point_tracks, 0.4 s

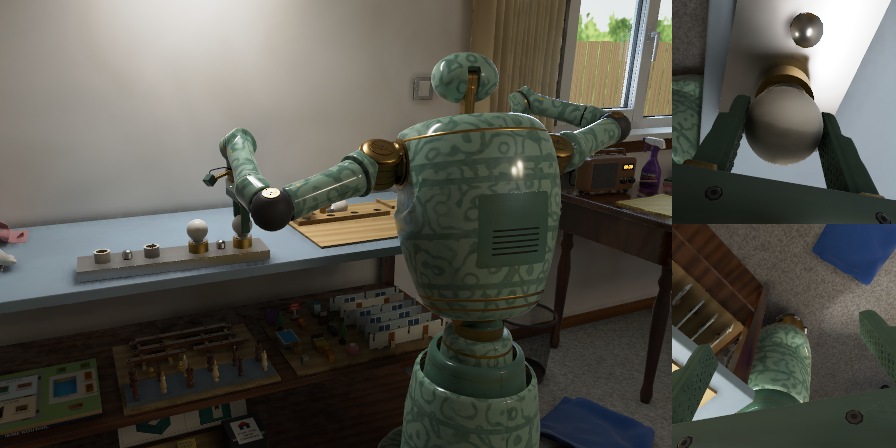R 593 -193 1928, -2 96 28, 100 3 -5, 110. L -246 3 1530, 0 96 28, -43 -26 87, 51. Base. Camera 522, 1 -96 -28
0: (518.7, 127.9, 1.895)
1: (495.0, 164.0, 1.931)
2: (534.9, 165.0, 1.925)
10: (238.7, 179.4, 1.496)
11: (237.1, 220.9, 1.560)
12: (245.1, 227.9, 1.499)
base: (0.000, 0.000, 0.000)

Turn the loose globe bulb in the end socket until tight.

0: (518.8, 127.8, 1.894)
1: (495.1, 163.9, 1.930)
2: (535.1, 165.0, 1.924)
10: (239.5, 179.2, 1.496)
11: (246.4, 221.0, 1.558)
12: (236.1, 227.4, 1.501)
